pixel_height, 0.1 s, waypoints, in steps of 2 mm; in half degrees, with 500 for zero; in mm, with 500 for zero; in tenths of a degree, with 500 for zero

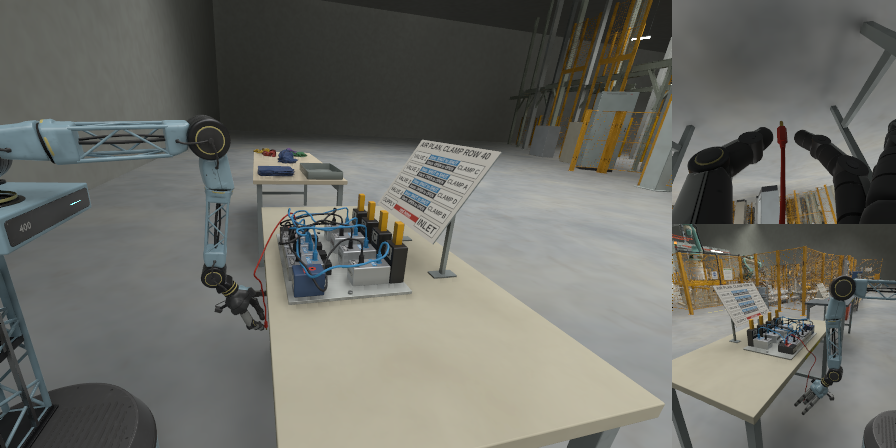R -256 764 1022, 51 84 20, -14 -15 98, 27, tips 0 -26 176, 30 125 157, 0 24 178, -30 125 156. Base. Camera 1309, 2 32 95, 100 -5 0

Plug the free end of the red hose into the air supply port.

R263320271499498500499t500500500i500500500m500501500r500500500 B500500500
